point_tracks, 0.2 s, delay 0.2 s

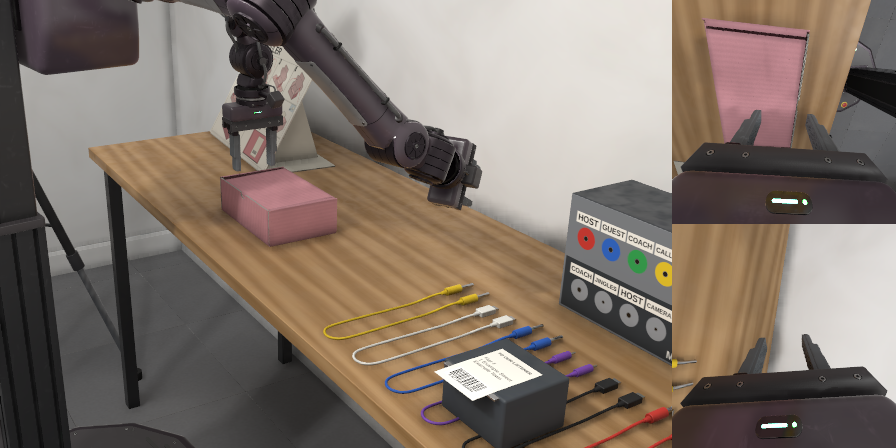R 232 -68 1471, 43 16 89, 24 -97 5, 50. L -164 -125 1691, -1 93 37, -86 18 -48, 64. Base. Camera 1446, 1 -93 -37
0: (446.2, 168.9, 1.364)
1: (463.2, 203.2, 1.469)
2: (472.7, 164.3, 1.473)
10: (251.3, 101.9, 1.647)
11: (233.6, 163.8, 1.671)
12: (271.8, 157.7, 1.711)
base: (0.000, 0.000, 0.000)

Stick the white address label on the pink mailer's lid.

0: (446.8, 168.6, 1.365)
1: (463.7, 203.0, 1.470)
2: (473.2, 164.0, 1.473)
10: (251.4, 102.0, 1.648)
11: (233.7, 163.9, 1.672)
12: (271.8, 157.8, 1.712)
base: (-0.013, -0.025, -0.098)
